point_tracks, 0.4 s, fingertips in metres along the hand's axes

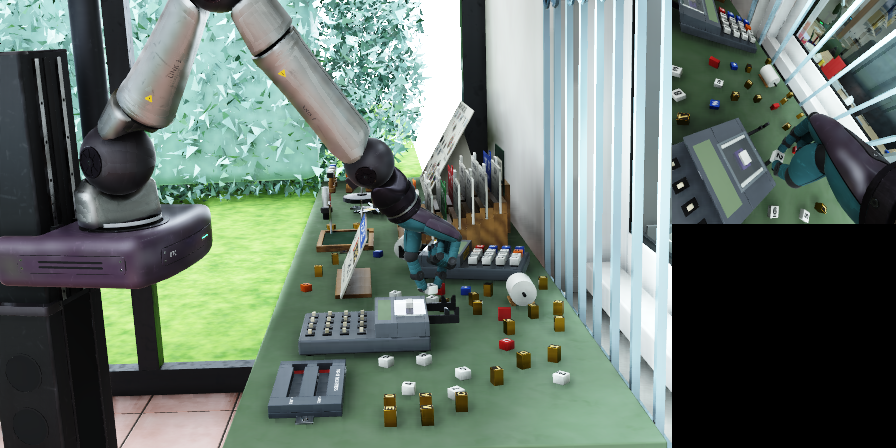R 155 94 1445, 5 98 19, 89 -13 43, 6, tips 16 30 124, 16 58 125, 7 45 63, -10 41 56, -22 42 51. Base. Camera 501, -5 -98 -21
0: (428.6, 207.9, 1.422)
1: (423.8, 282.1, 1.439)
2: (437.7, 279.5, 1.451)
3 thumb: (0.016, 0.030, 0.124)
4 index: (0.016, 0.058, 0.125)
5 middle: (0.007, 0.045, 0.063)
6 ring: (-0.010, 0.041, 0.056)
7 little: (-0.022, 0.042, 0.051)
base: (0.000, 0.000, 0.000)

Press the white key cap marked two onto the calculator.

0: (368.3, 207.3, 1.450)
1: (368.3, 280.0, 1.466)
2: (373.9, 276.9, 1.483)
3 thumb: (0.017, 0.040, 0.121)
4 index: (0.018, 0.048, 0.122)
6 ring: (-0.011, 0.043, 0.055)
7 little: (-0.021, 0.041, 0.051)
